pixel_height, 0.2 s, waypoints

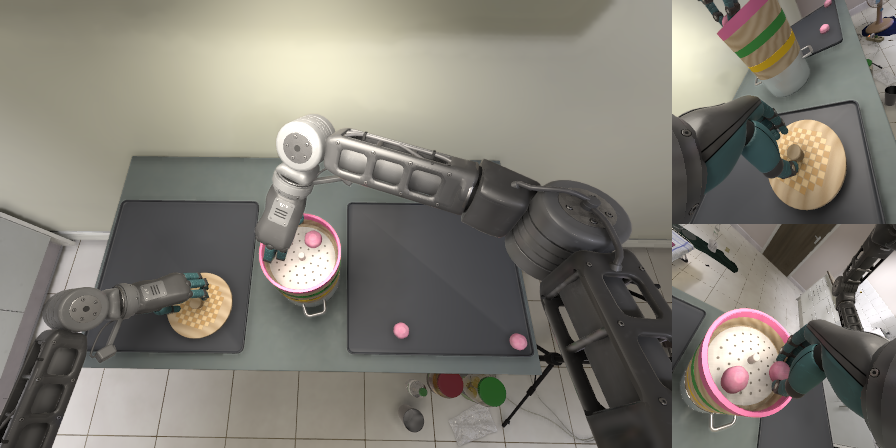R -103 588 194, -19 98 7, -35 0 -93, 28, tips 15 23 124, 24 66 126, 6 67 125, -10 43 55. L -334 743 99, 0 100 0, -87 0 -49, 47, tips 15 -15 124, 21 -78 125, 3 -77 125, -12 -78 122. Base. Head 0 69. Camera 818, 0 93 36, 100 0 0

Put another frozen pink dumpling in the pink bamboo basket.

R284243204501500500485t501513497i499493499m500496499r500499501 L189301075500500500499t500500500m500501500r500499500 B500500500
